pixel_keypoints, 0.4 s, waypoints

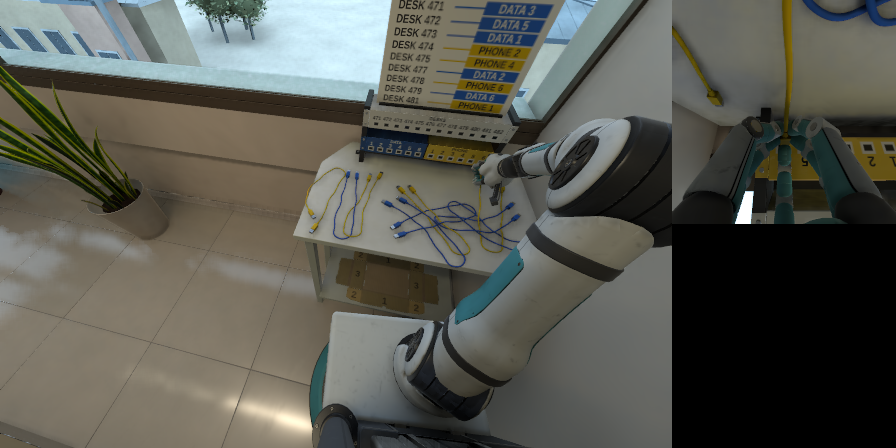R 520 -175 798, 14 -8 99, -45 -90 -1, 17, tips 0 -11 146, 13 -2 146, 8 12 147, -14 20 146, -11 -3 146. Base. Camera 616, 0 -59 -81

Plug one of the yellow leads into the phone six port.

R664413510646426509644417509t500515491i477505486m485481484r512481488l521507485
